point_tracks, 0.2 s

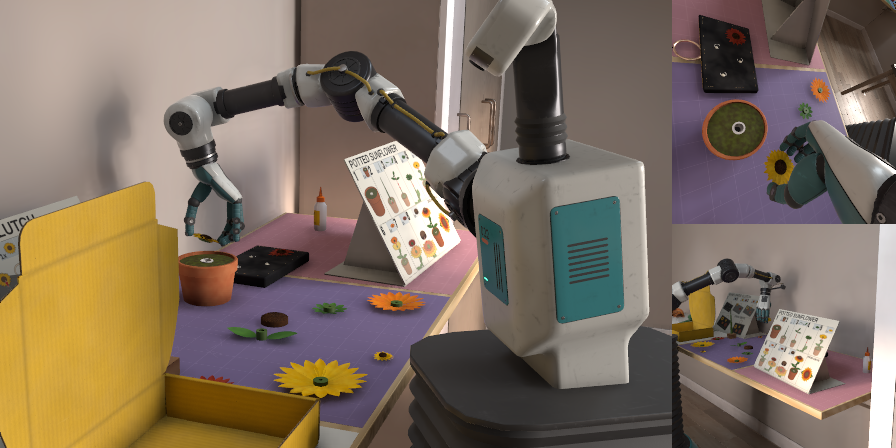R -244 18 1636, -31 95 5, 86 26 44, 50, tips 15 14 125, 21 79 125, 4 79 125, -12 74 122, -28 90 109. Base. Camera 573, 2 -97 -24
0: (225.1, 172.1, 1.630)
1: (188.8, 228.0, 1.621)
2: (222.9, 237.2, 1.651)
3: (0.015, 0.014, 0.125)
4: (0.021, 0.079, 0.125)
5: (0.004, 0.079, 0.125)
6: (-0.012, 0.074, 0.122)
7: (-0.028, 0.090, 0.109)
base: (0.000, 0.000, 0.000)

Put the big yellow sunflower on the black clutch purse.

0: (231.8, 157.0, 1.670)
1: (203.3, 214.2, 1.660)
2: (228.1, 219.7, 1.691)
3: (0.015, 0.018, 0.124)
4: (0.021, 0.077, 0.125)
5: (0.004, 0.077, 0.125)
7: (-0.028, 0.091, 0.109)
